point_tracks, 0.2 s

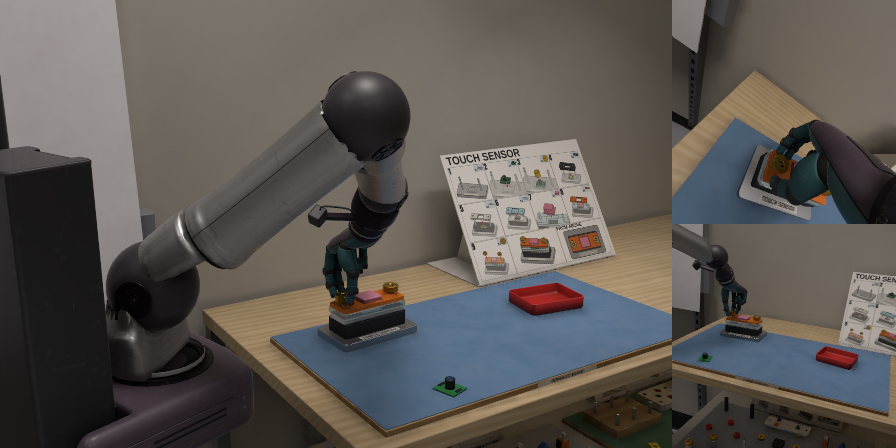R 14 121 1343, 1 97 25, -43 -22 87, 30, tips 15 24 124, 24 69 125, 6 70 126, -10 41 62, -22 40 56. Base. Camera 571, -1 -96 -26
0: (342.1, 226.1, 1.313)
1: (349.3, 296.9, 1.321)
2: (336.6, 288.3, 1.365)
3: (0.015, 0.024, 0.124)
4: (0.024, 0.069, 0.125)
5: (0.006, 0.070, 0.126)
6: (-0.010, 0.041, 0.062)
7: (-0.022, 0.040, 0.056)
base: (0.000, 0.000, 0.000)

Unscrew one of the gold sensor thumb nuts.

0: (341.6, 227.1, 1.312)
1: (341.5, 298.6, 1.318)
2: (343.4, 288.6, 1.367)
3: (0.014, 0.024, 0.124)
6: (-0.010, 0.041, 0.064)
7: (-0.022, 0.040, 0.057)
